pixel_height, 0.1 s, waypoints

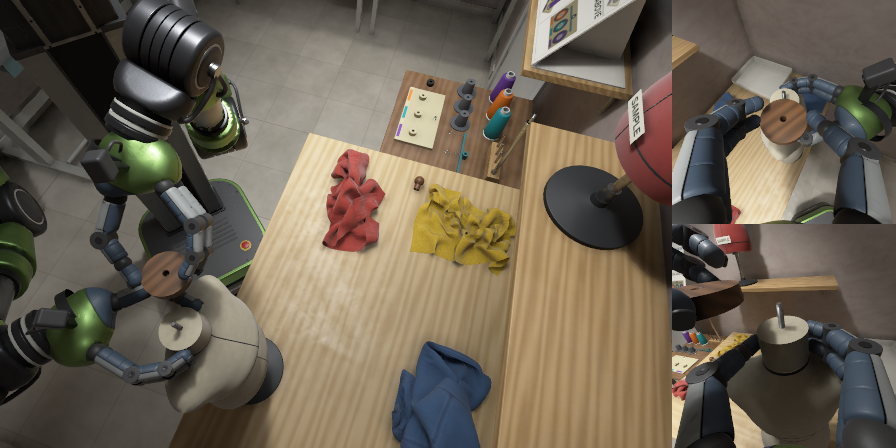R -171 469 85, 99 13 -2, -2 0 -100, 46, tips 0 -32 145, 12 30 146, -12 33 147. L -182 400 140, 19 56 -81, -98 14 -14, 48, tips 0 34 146, 12 -30 146, -12 -33 147. Camera 926, 3 89 45, 100 -3 0

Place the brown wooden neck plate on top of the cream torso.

R184330457500500500485t500522494i500480494m500478494 L159299526500498499498t500498499i500500500m500503499
